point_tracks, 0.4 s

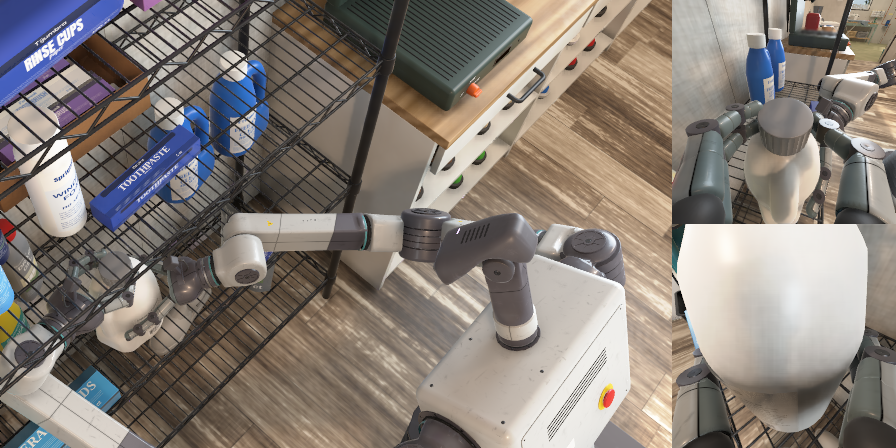R -394 139 1512, -95 29 7, -23 -85 47, 126, tips 0 -77 144, 12 76 146, -12 76 146. L -386 77 1394, 39 -59 71, 89 44 -13, 49, tips 0 35 145, 12 -31 146, -12 -32 146. Camera 1517, 12 -51 -85
0: (186.3, 277.9, 1.504)
1: (130.8, 331.5, 1.477)
2: (122.7, 262.5, 1.546)
3: (0.000, -0.077, 0.144)
4: (0.012, 0.076, 0.146)
5: (-0.012, 0.076, 0.146)
10: (70.8, 313.2, 1.308)
11: (130.6, 276.1, 1.389)
12: (96.8, 258.7, 1.398)
13: (0.000, 0.035, 0.145)
14: (0.012, -0.031, 0.146)
15: (-0.012, -0.032, 0.146)

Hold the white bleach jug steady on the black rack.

0: (186.3, 277.9, 1.503)
1: (130.6, 331.5, 1.477)
2: (122.6, 262.4, 1.546)
3: (0.000, -0.076, 0.145)
4: (0.012, 0.075, 0.145)
5: (-0.012, 0.075, 0.145)
10: (70.6, 314.1, 1.310)
11: (126.5, 275.3, 1.393)
12: (100.0, 261.7, 1.400)
13: (0.000, 0.006, 0.136)
14: (0.012, -0.009, 0.140)
15: (-0.012, -0.009, 0.140)
